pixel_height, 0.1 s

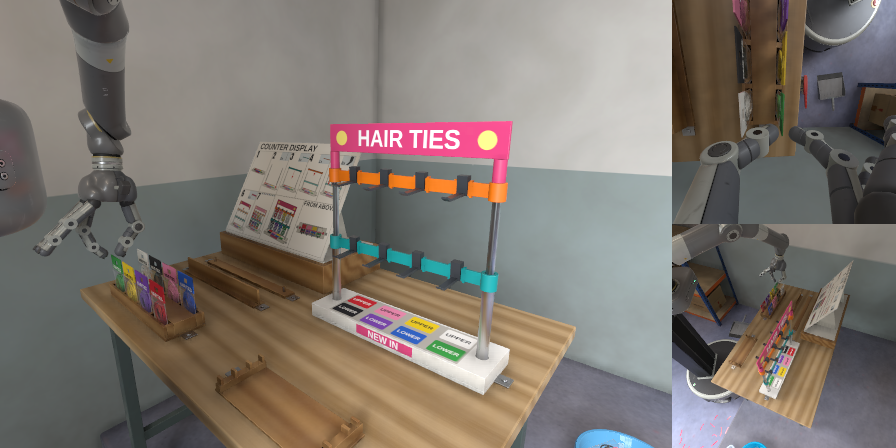R -514 262 814, -2 99 -16, -68 -13 -72, 13, tips 0 -19 176, 30 124 157, 0 17 178, -30 123 159. Base. Camera 375, 0 25 97, 100 1 0

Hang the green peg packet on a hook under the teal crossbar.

R111252101501500500499t500500499i500500500m500500500r500503497 B500500500
